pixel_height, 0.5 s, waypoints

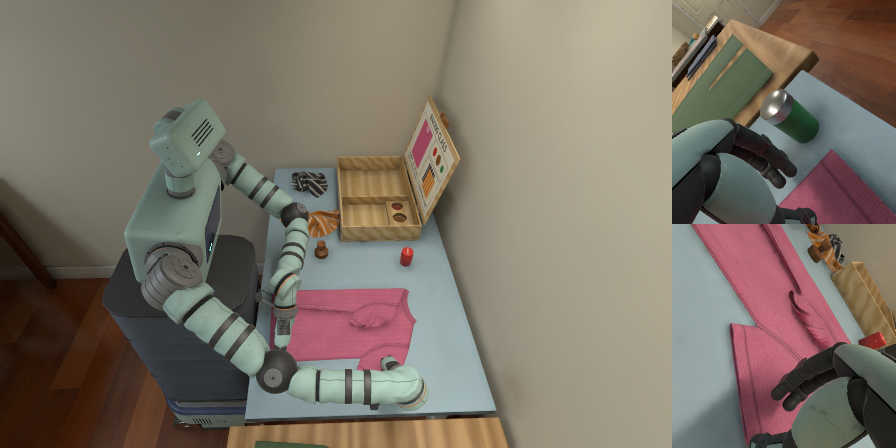R 161 1013 449, 12 99 2, -18 0 98, 31, tips 13 17 105, 18 61 106, 3 61 105. L -130 1013 528, 0 100 0, -4 0 100, 29, tips 12 -19 104, 18 -60 105, 3 -60 105. Base. Camera 1042, 1 70 72, 100 -2 0

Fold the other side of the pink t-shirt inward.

R387379016500500502501t500500500i500500500m500500500 L283353014500500500499t500500500m500501500 B500500500
